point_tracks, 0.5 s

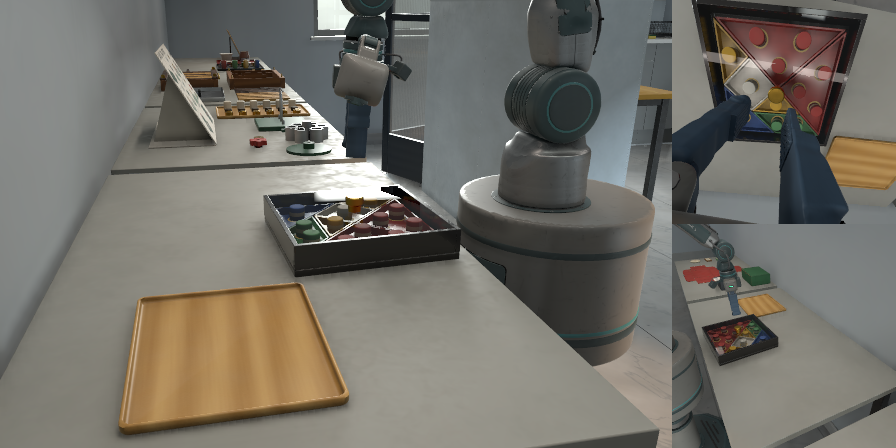R 33 -123 1044, -6 95 31, 6 32 -95, 42. Base. Camera 394, 0 -94 -33
0: (359.9, 75.2, 1.006)
1: (353.0, 145.2, 1.073)
2: (356.4, 152.9, 1.015)
base: (0.000, 0.000, 0.000)

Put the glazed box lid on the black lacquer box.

0: (359.1, 71.9, 1.005)
1: (352.5, 142.3, 1.072)
2: (355.9, 149.8, 1.013)
